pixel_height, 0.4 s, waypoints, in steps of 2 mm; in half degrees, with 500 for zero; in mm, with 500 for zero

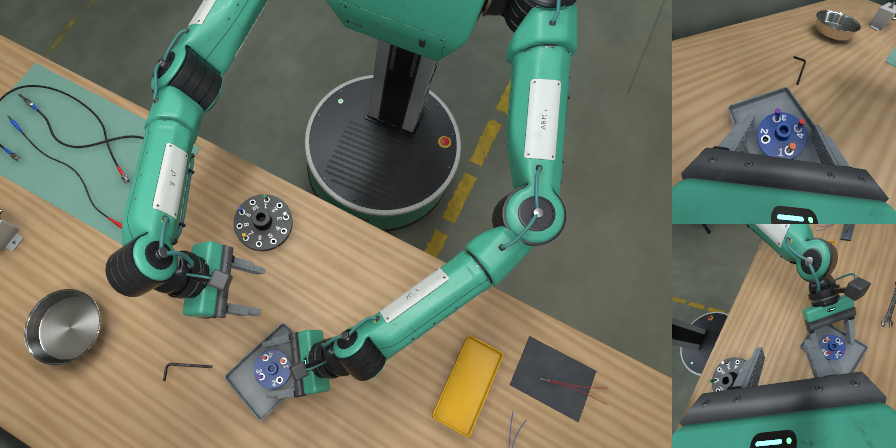R -138 780 136, 61 80 -3, -4 0 -100, 60. L -125 946 11, -80 59 -12, -13 1 99, 83. Camera 1780, 0 95 31, 100 0 0

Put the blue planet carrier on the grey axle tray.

R254289500500500500500 L291363452500500500500
